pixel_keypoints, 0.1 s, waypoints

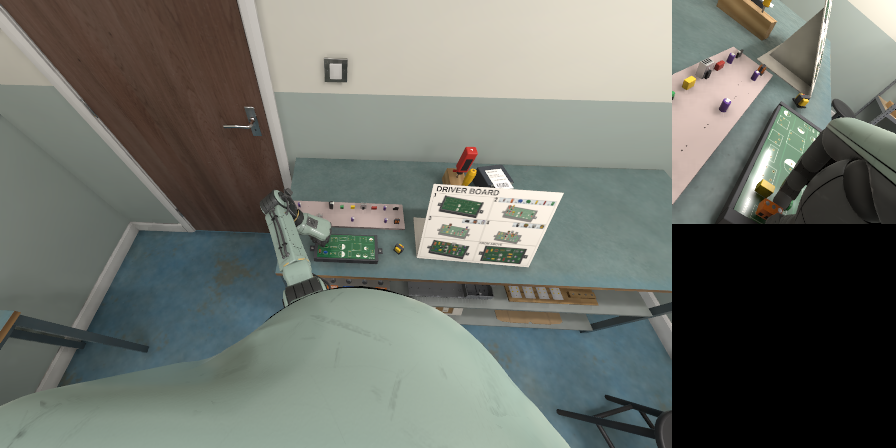R -61 59 1003, 1 54 84, 99 10 -8, 0, tips 19 43 148, 21 69 150, 8 54 76, -14 52 67. Base. Camera 936, 0 -54 -84

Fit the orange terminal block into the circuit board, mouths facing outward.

R481496500481521500486522500t501509497i501491497m500500500r500500500 B500500500
